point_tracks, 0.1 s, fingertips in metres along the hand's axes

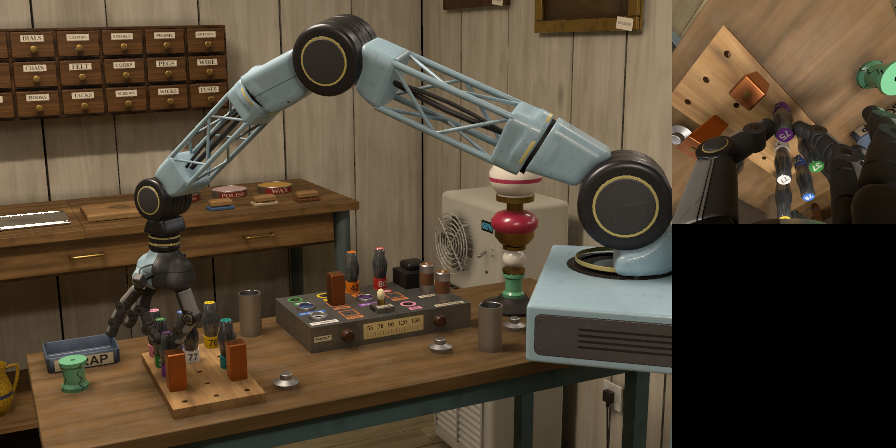R -333 218 1691, -2 97 23, -92 -11 37, 21, tips 0 -23 175, 30 107 169, 0 21 177, -30 108 170. Base. Camera 669, -3 -98 -21
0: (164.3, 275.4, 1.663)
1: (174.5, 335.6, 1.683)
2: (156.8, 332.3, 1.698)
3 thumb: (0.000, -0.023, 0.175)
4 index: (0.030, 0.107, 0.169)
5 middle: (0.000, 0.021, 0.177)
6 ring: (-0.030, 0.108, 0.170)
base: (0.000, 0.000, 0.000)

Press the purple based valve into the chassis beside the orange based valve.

0: (163.9, 268.4, 1.661)
1: (170.9, 328.1, 1.684)
2: (159.5, 326.1, 1.694)
3 thumb: (0.000, 0.017, 0.152)
4 index: (0.030, 0.100, 0.173)
5 middle: (0.000, -0.038, 0.134)
6 ring: (-0.030, 0.103, 0.173)
